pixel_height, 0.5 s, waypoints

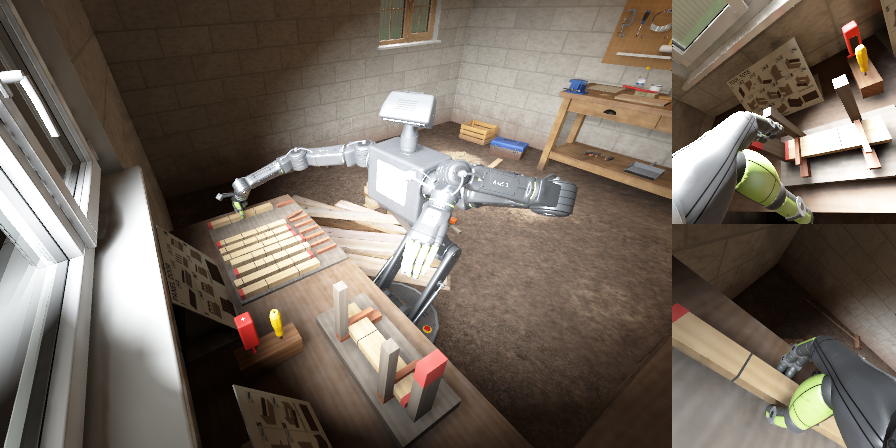R -516 857 1289, 0 100 -1, -54 1 84, 43, tips 15 18 125, 23 75 126, 6 76 126, -10 40 66, -22 39 59. L 189 535 582, 1 100 0, 63 0 78, 96, tips 15 12 123, 21 -106 124, 4 -106 125, -13 -107 122, -28 -104 102. Base. Camera 896, -2 59 81, 100 3 0

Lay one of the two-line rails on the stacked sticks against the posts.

R239213039500500500489t500506499i500497499m500497499r500500499l500500500 L416256361500500500500 B500500500
